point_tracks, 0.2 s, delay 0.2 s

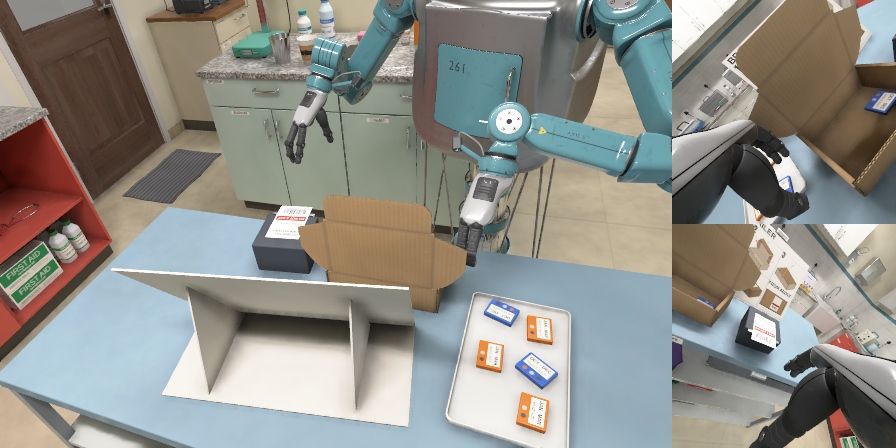R -55 -187 1102, 11 78 62, -68 51 -52, 96, tips 15 -12 123, 21 106 124, 4 106 125. L 250 41 819, 10 78 62, 47 -59 65, 56, tips 15 -12 124, 21 -82 125, 4 -82 125. Base. Camera 676, -11 -78 -62
0: (305.3, 101.2, 1.027)
1: (328.9, 137.6, 1.132)
2: (295.5, 157.5, 1.072)
3: (0.015, -0.012, 0.123)
4: (0.021, 0.106, 0.124)
5: (0.004, 0.106, 0.125)
10: (477.2, 191.6, 0.745)
11: (476.5, 232.7, 0.844)
12: (465.2, 258.3, 0.795)
13: (0.015, -0.012, 0.124)
14: (0.021, -0.082, 0.125)
15: (0.004, -0.082, 0.125)
base: (0.000, 0.000, 0.000)

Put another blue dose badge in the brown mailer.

0: (305.5, 101.3, 1.028)
1: (329.0, 137.6, 1.132)
2: (295.6, 157.5, 1.072)
10: (522.6, 219.2, 0.688)
11: (520.6, 260.9, 0.784)
12: (503.1, 287.9, 0.741)
13: (0.015, -0.011, 0.124)
14: (0.021, -0.081, 0.125)
